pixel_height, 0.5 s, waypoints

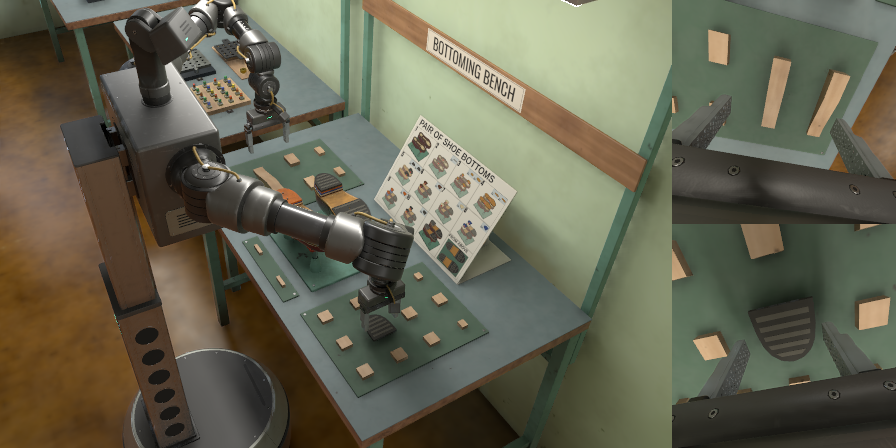R 114 1274 1091, 0 100 1, -87 1 -50, 79. L -206 1124 1665, 0 100 0, -87 0 -49, 108. Base. Camera 1315, 0 66 75, 100 0 0

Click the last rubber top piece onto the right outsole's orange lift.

R378323019500500500500 L268142191 B500500500
